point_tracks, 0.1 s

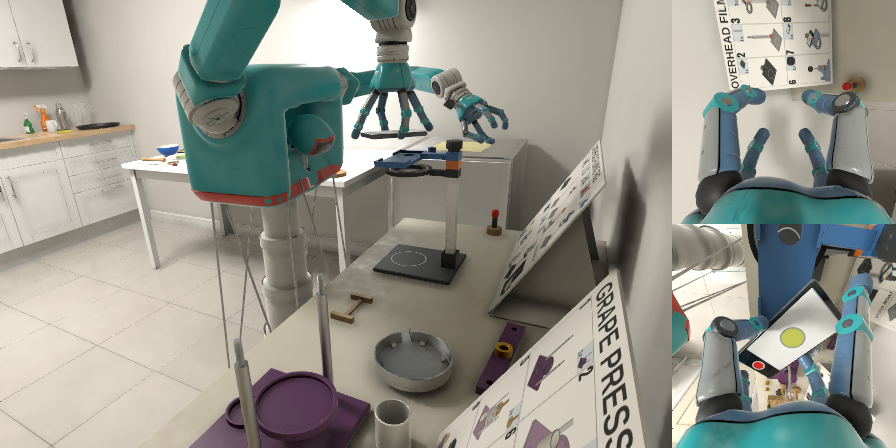R 112 -183 818, 4 94 33, 35 29 -89, 51, tips 0 -31 122, 83 0 119, 0 34 122, -79 0 121. L 413 -242 1097, 44 77 -46, -86 51 2, 56, tips 0 34 123, 35 0 123, 0 -35 123, -35 0 123. Base. Camera 441, -6 -94 -34
0: (391.7, 65.3, 0.778)
1: (383.6, 128.8, 0.849)
2: (400.4, 132.1, 0.786)
3: (0.000, -0.031, 0.122)
4: (0.083, 0.000, 0.119)
5: (0.000, 0.034, 0.122)
6: (-0.079, 0.000, 0.121)
10: (464.6, 102.8, 1.153)
11: (478.7, 138.9, 1.098)
12: (503.6, 124.4, 1.097)
13: (0.000, 0.034, 0.123)
14: (0.035, 0.000, 0.123)
15: (0.000, -0.035, 0.123)
16: (-0.035, 0.000, 0.123)
base: (0.000, 0.000, 0.000)

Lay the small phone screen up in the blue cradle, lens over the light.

0: (394.6, 69.3, 0.792)
1: (386.2, 132.0, 0.855)
2: (403.3, 134.2, 0.808)
3: (0.000, 0.001, 0.105)
4: (0.085, 0.000, 0.117)
5: (0.000, -0.013, 0.093)
10: (464.6, 102.7, 1.153)
11: (478.7, 138.9, 1.098)
12: (503.6, 124.3, 1.096)
